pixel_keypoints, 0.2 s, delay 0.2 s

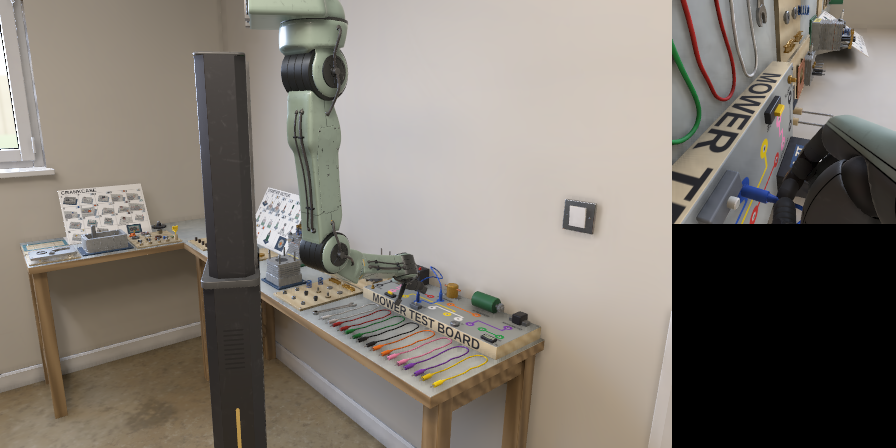R 287 221 1636, 70 45 55, -52 -21 83, 0, tips 23 47 128, 25 62 131, 9 54 75, -14 52 67. Base. Camera 671, 0 -97 -23

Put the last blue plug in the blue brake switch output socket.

R560576501584598501580595501t504525484i506476481m500500500r500500500 B500500500
